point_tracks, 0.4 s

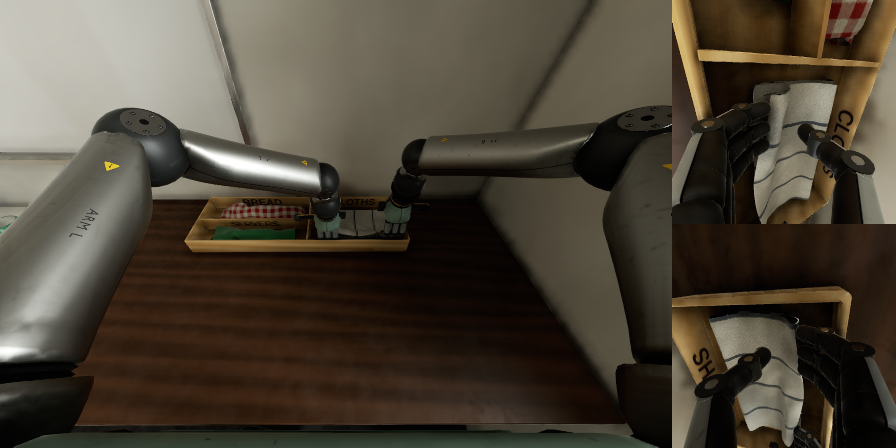R 179 5 753, -1 49 87, 0 87 -49, 27, tips 0 -23 145, 23 21 147, 0 22 147, -23 22 147. L -25 3 765, 0 24 97, 0 -97 24, 29, tips 0 24 145, 23 -23 147, 0 -22 147, -23 -23 147. Base. Head 0 46. Camera 616, 0 -69 -72
0: (397.1, 204.6, 0.648)
1: (387.4, 218.4, 0.765)
2: (389.1, 230.7, 0.742)
3: (0.000, -0.023, 0.145)
4: (0.023, 0.021, 0.147)
5: (0.000, 0.022, 0.147)
6: (-0.023, 0.022, 0.147)
10: (326.2, 214.0, 0.648)
11: (327.7, 216.9, 0.771)
12: (327.6, 230.7, 0.759)
13: (0.000, 0.024, 0.145)
14: (0.023, -0.023, 0.147)
15: (0.000, -0.022, 0.147)
16: (-0.023, -0.023, 0.147)
base: (0.000, 0.000, 0.000)
head: (0.000, 0.799)

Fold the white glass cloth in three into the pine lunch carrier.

0: (398.8, 202.5, 0.630)
1: (388.5, 216.2, 0.748)
2: (390.5, 230.6, 0.721)
3: (0.000, -0.024, 0.145)
4: (0.023, 0.022, 0.147)
5: (0.000, 0.022, 0.146)
10: (326.0, 212.4, 0.625)
11: (327.5, 216.3, 0.748)
12: (327.4, 232.2, 0.733)
13: (0.000, 0.026, 0.145)
14: (0.023, -0.024, 0.147)
15: (0.000, -0.024, 0.147)
16: (-0.023, -0.024, 0.147)
